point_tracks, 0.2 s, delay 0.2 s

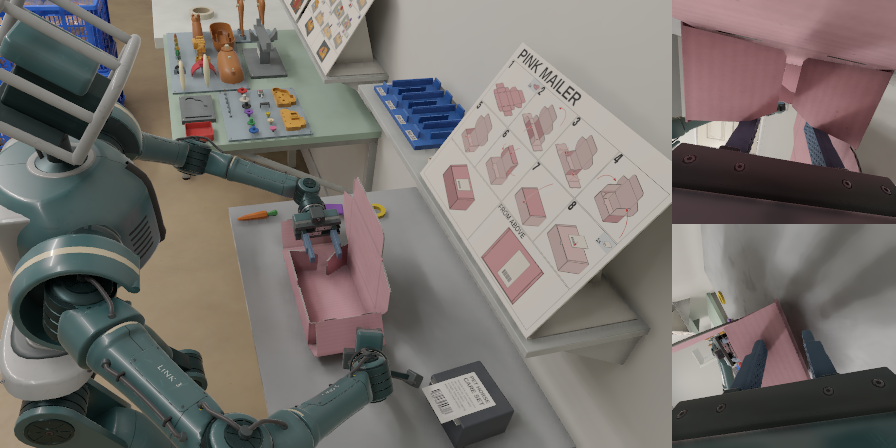R 56 246 1149, -2 -4 100, -7 100 3, 44. L -25 71 1335, 24 73 -64, 97 -14 21, 53. Base. Camera 981, 6 -77 -64
0: (367.5, 362.6, 1.029)
1: (364.3, 330.0, 1.148)
2: (361.9, 361.7, 1.150)
10: (313.2, 216.2, 1.411)
11: (339.6, 251.1, 1.342)
12: (309.1, 255.8, 1.327)
base: (0.000, 0.000, 0.000)

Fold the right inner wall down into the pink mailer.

0: (364.1, 343.4, 1.053)
1: (359.6, 312.4, 1.171)
2: (363.1, 343.6, 1.174)
10: (312.1, 220.0, 1.419)
11: (338.2, 255.5, 1.352)
12: (307.5, 259.8, 1.335)
